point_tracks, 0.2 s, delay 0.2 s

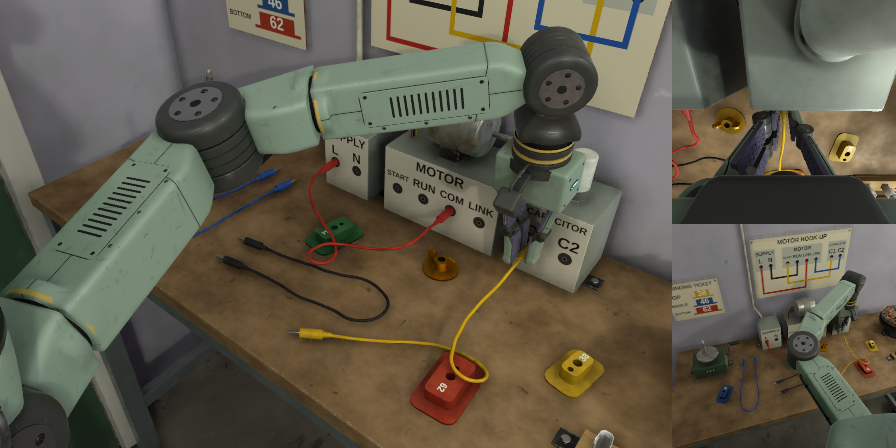R 240 30 747, 9 74 67, 76 38 -52, 11. Base. Camera 549, -3 -79 -61
0: (536.9, 171.4, 0.667)
1: (512.6, 241.6, 0.755)
2: (535.0, 251.3, 0.739)
base: (0.000, 0.000, 0.000)

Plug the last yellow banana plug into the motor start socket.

0: (537.1, 170.7, 0.666)
1: (505.9, 238.1, 0.760)
2: (542.4, 253.9, 0.734)
